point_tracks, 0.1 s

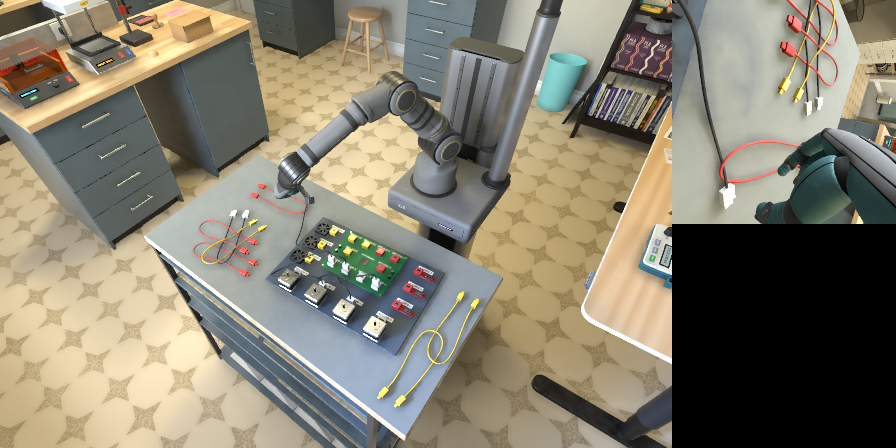R -122 -92 1204, 38 2 92, -89 27 36, 21, tips 13 16 104, 13 62 105, 5 37 62. Base. Camera 1758, -5 -68 -73
0: (272.9, 187.9, 1.093)
1: (299.8, 189.9, 1.197)
2: (288.1, 194.0, 1.212)
3: (0.013, 0.016, 0.104)
4: (0.013, 0.062, 0.105)
5: (0.005, 0.037, 0.062)
base: (0.000, 0.000, 0.000)

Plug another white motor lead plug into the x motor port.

0: (277.0, 191.1, 1.091)
1: (302.4, 192.0, 1.197)
2: (290.0, 193.7, 1.211)
